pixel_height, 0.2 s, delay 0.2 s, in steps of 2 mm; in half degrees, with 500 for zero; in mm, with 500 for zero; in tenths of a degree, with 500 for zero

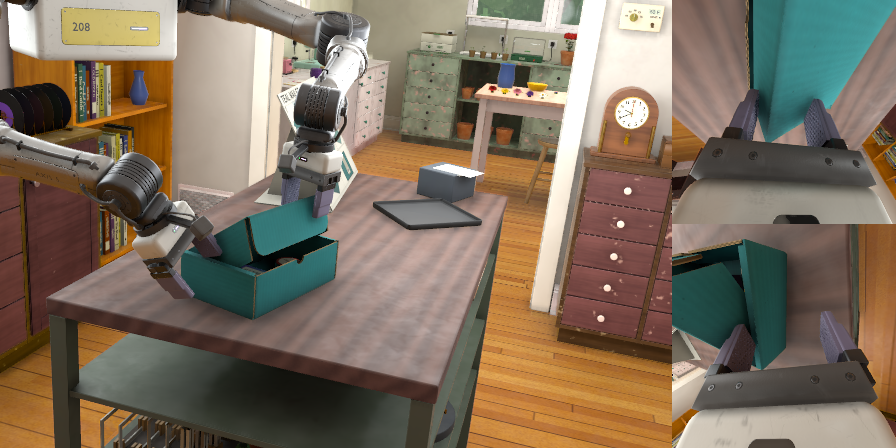R -185 438 1074, 51 82 26, -32 47 -82, 81. L -24 368 1246, -7 100 4, -83 -8 55, 57. Base. Camera 1371, 3 31 95, 100 -8 0

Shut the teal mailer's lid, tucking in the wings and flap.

R194274461497501502499 L303203501501500502499 B500500500
